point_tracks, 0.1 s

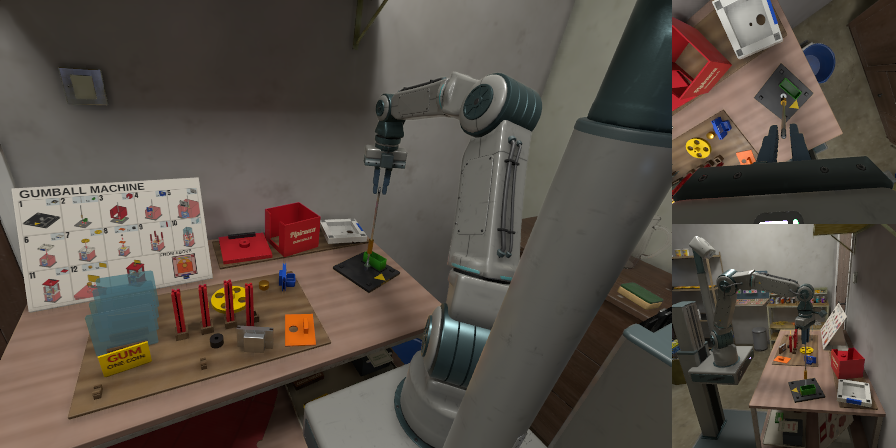R 127 -100 946, -9 89 45, 100 8 4, 16. Base. Camera 615, 9 -89 -45
0: (385.4, 147.3, 0.892)
1: (372.7, 187.9, 0.945)
2: (385.0, 189.0, 0.946)
base: (0.000, 0.000, 0.000)

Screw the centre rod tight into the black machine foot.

0: (385.3, 147.3, 0.892)
1: (375.5, 188.3, 0.944)
2: (382.2, 188.6, 0.947)
